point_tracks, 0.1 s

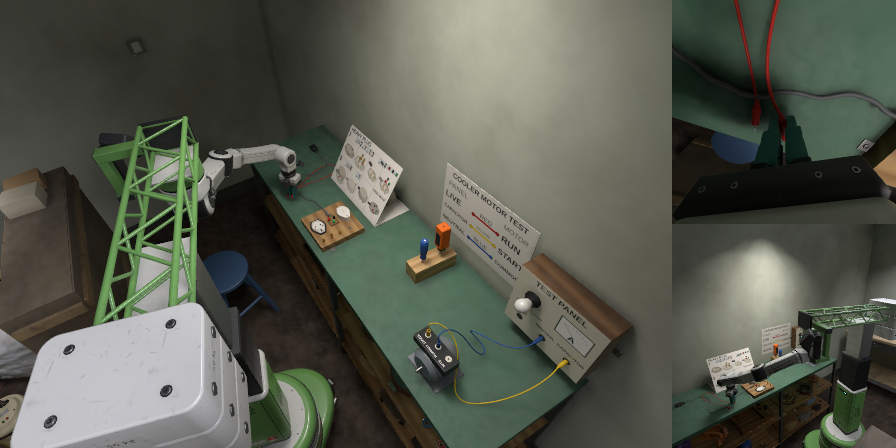R -210 -146 1973, 8 72 69, 89 27 -38, 11. Base. Camera 1336, -10 -69 -72
0: (288.5, 173.8, 1.890)
1: (289.7, 192.6, 1.979)
2: (295.0, 194.1, 1.968)
base: (0.000, 0.000, 0.000)

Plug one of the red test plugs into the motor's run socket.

0: (286.2, 165.6, 1.851)
1: (288.9, 185.0, 1.940)
2: (292.4, 185.9, 1.933)
